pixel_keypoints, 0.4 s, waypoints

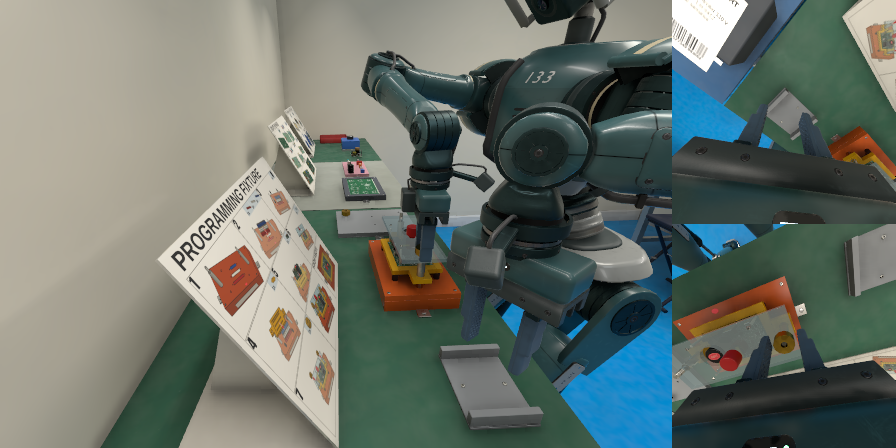R 160 45 584, 3 91 40, -8 40 -91, 36. L 168 127 339, 2 91 41, -54 -33 77, 45. Base. Camera 400, -2 -91 -41

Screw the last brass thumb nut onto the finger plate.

R593433492583516497589540487 L679527500629650500686706500
